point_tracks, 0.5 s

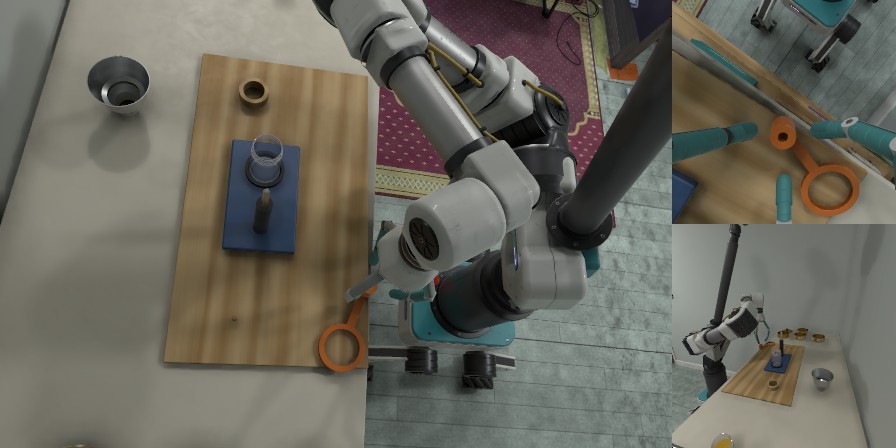R 62 91 778, -20 31 93, 3 95 -31, 54, tips 0 -33 200, 29 17 199, -29 17 200. Camera 817, 19 -31 -93
0: (398.3, 263.2, 0.666)
1: (373.1, 258.2, 0.790)
2: (375.6, 304.7, 0.767)
3: (0.000, -0.033, 0.200)
4: (0.029, 0.017, 0.199)
5: (-0.029, 0.017, 0.200)

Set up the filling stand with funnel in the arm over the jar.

0: (390.9, 267.9, 0.695)
1: (367.7, 264.8, 0.817)
2: (370.2, 305.1, 0.796)
3: (0.000, -0.028, 0.200)
4: (0.025, 0.015, 0.199)
5: (-0.025, 0.014, 0.200)
